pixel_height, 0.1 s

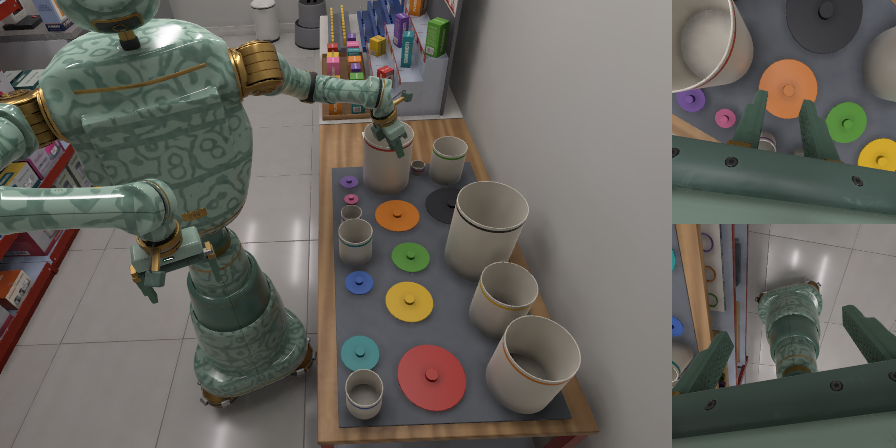R -311 635 454, 0 100 0, -92 0 -39, 110. L 148 723 979, 31 94 14, 41 0 -91, 33. Base. Camera 982, -3 72 69, 100 4 0

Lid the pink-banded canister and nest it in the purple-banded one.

R185284347 L386156216500489500500 B500500500
